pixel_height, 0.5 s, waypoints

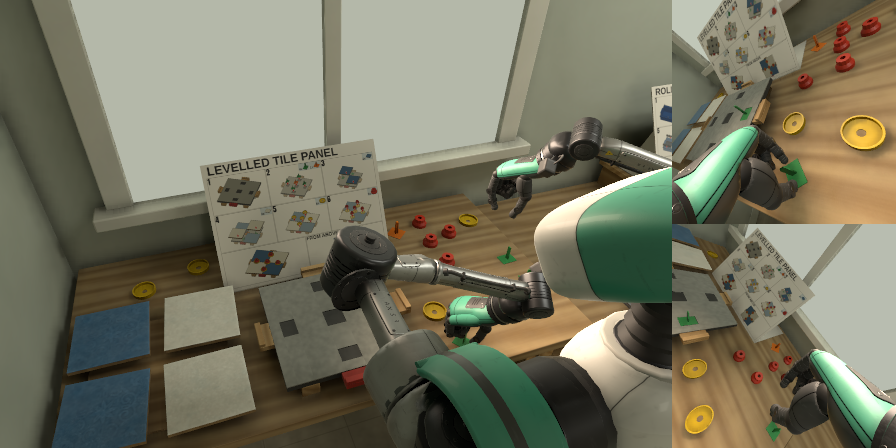R 357 580 830, -1 100 0, -72 -1 69, 14, tips 15 26 124, 15 67 125, 7 43 74, -10 40 66, -21 39 59. L 263 774 648, 1 100 1, 81 0 -59, 14, tips 15 -26 124, 15 -67 125, 6 -44 74, -10 -41 66, -22 -39 60. Base. Camera 798, 0 60 80, 100 0 0

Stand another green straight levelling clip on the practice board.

R503207218t500500500i500500501m500499499r500500500l500500500 L463336019500500500493t500494500i500505500m500500500r500501500l500500500
